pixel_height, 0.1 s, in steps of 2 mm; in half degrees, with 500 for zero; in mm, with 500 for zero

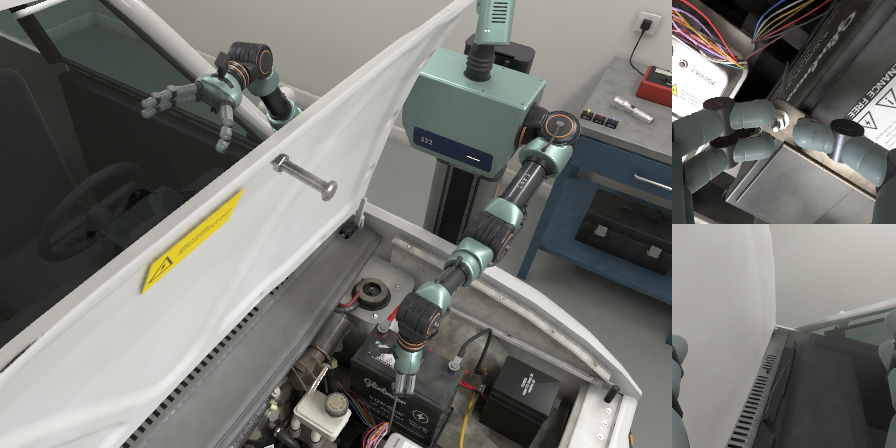R -235 585 854, -39 7 -92, -90 -26 36, 126, tips 0 -75 146, 12 74 147, -12 74 147. L 196 1146 699, -5 100 -6, 1 6 100, 10, tips 0 14 130, 12 -13 131, -12 -13 131. Camera 2059, 3 69 73, 100 -5 0

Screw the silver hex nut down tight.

R185125737 L397383457503445503501t500500500i500500500m500500500
